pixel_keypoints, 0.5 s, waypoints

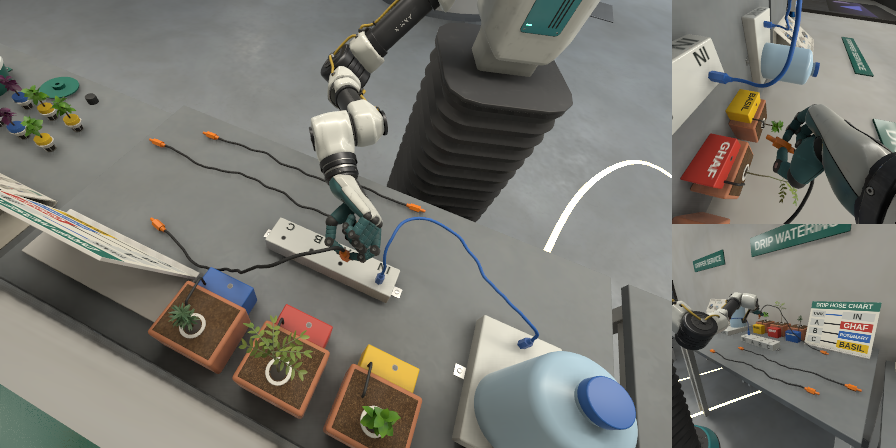R 14 61 562, -38 92 -4, 89 36 -28, 4, tips 18 33 106, 18 59 108, 7 45 62, -10 43 56, -22 42 51. Base. Camera 681, 9 -55 -83

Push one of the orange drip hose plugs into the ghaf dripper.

R504529476468625424478633431t501514492i503486491m500500500r500499500l500500500 B500500500
